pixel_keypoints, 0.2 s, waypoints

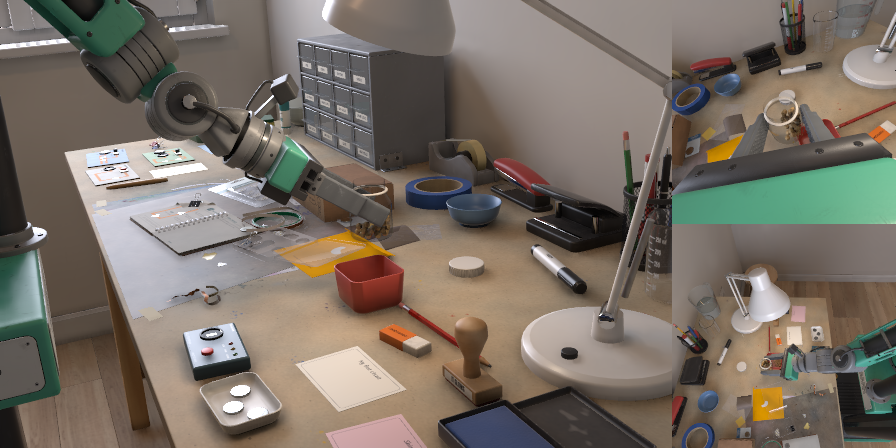R 42 -21 958, 83 42 36, 24 30 -92, 52. Camera 403, -7 -94 -33

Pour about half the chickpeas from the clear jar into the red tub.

R451409500526462496540485504
